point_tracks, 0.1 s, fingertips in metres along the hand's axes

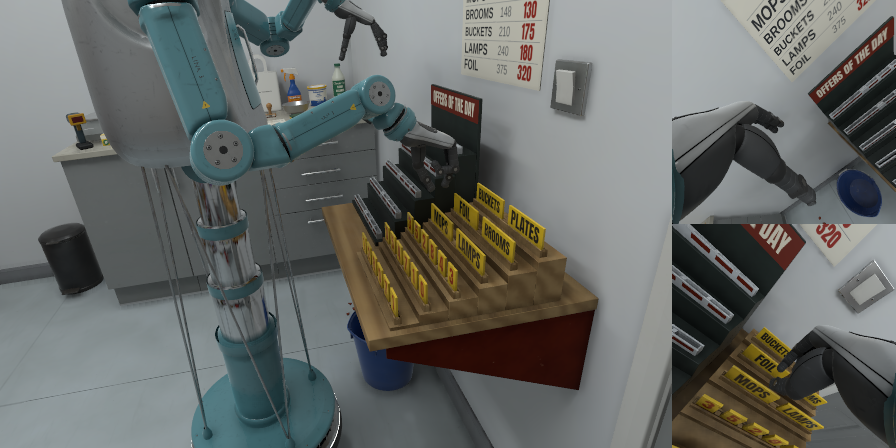R 202 -81 851, 21 88 43, 97 -23 0, 4, tips 15 33 124, 16 61 125, 6 43 74. L 74 -467 1175, 9 90 42, -98 15 -11, 96, tips 15 12 123, 21 -106 124, 4 -106 125. Base. Camera 479, -9 -90 -42
0: (430.0, 123.1, 0.800)
1: (430.8, 183.6, 0.851)
2: (442.8, 180.8, 0.851)
3 thumb: (0.015, 0.033, 0.124)
4 index: (0.016, 0.061, 0.125)
5 middle: (0.006, 0.043, 0.074)
10: (359.0, 4.0, 1.125)
11: (341.2, 55.1, 1.169)
12: (382.4, 50.7, 1.182)
13 thumb: (0.015, 0.012, 0.123)
14 index: (0.021, -0.106, 0.124)
15 middle: (0.004, -0.106, 0.125)
base: (0.000, 0.000, 0.000)

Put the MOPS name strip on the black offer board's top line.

0: (430.3, 124.5, 0.801)
1: (431.2, 184.9, 0.852)
2: (443.1, 182.1, 0.852)
4 index: (0.015, 0.062, 0.125)
